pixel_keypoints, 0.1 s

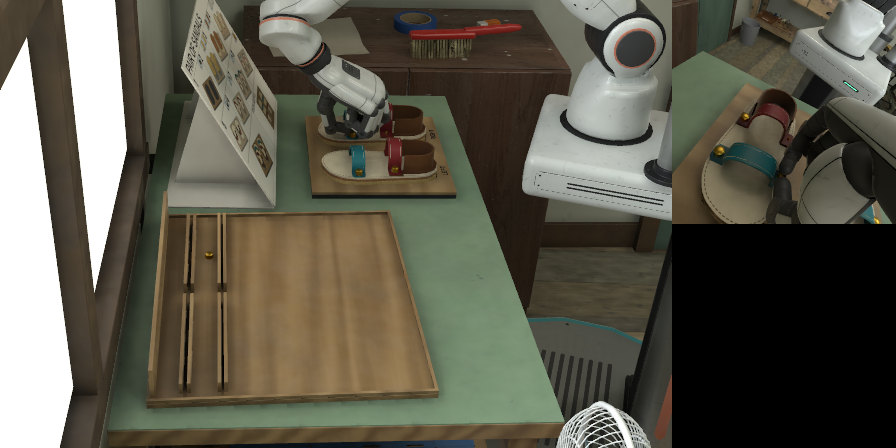R 33 -168 1917, -5 73 68, 100 3 4, 0, tips 25 52 155, 27 79 157, 9 64 90, -14 61 80, -31 59 73. Base. Camera 923, 4 -84 -54

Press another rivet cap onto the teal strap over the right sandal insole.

R520290499510367499523367499t500497499i499503499m500500499r500500500l500500499 B500500500
